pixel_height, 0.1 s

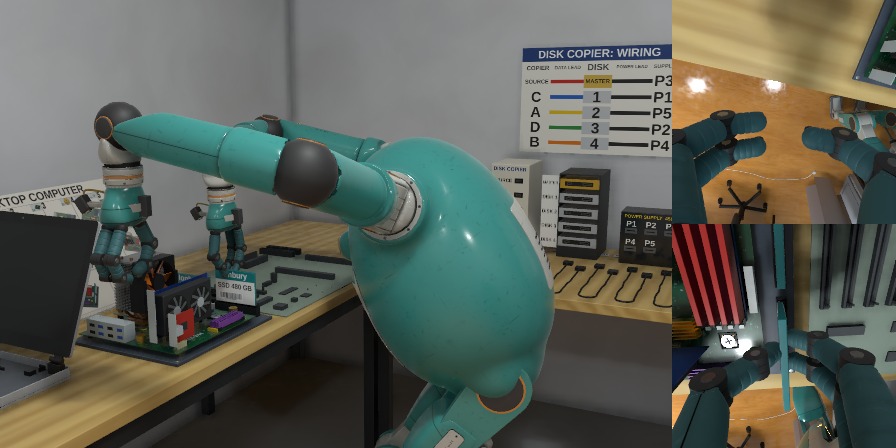R -235 402 1561, 3 100 3, 47 -4 88, 1, tips 0 -9 144, 12 9 146, -12 9 146. L -319 306 1128, 0 100 0, 33 0 95, 27, tips 0 23 129, 12 -21 130, -12 -22 130. Base. Camera 500, 0 19 98, 100 1 0

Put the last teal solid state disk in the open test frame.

R226271093500500500499t500521489i500483492m500483491 L129279195500500500501t500500500i500500500m500500500 B500500500
